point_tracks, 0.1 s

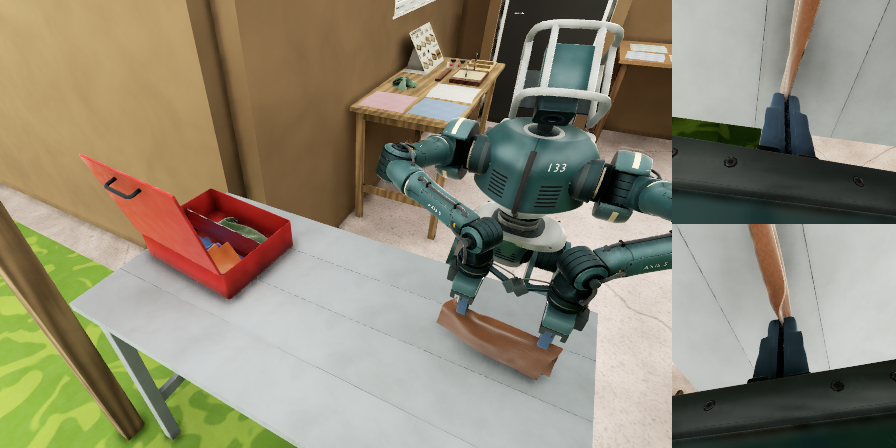R 287 188 887, 2 79 61, -54 52 -66, 2. L 431 241 810, 1 79 61, 54 -52 66, 2. Base. Camera 833, -2 -80 -60
0: (471.9, 267.5, 0.814)
1: (463.4, 302.7, 0.894)
2: (460.2, 309.2, 0.879)
10: (563.3, 300.8, 0.736)
11: (544.4, 335.9, 0.817)
12: (542.4, 343.6, 0.803)
base: (0.000, 0.000, 0.000)

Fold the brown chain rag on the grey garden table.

0: (471.8, 267.5, 0.814)
1: (463.2, 303.0, 0.893)
2: (460.3, 308.9, 0.880)
10: (563.4, 300.9, 0.736)
11: (544.4, 336.3, 0.816)
12: (542.6, 343.2, 0.803)
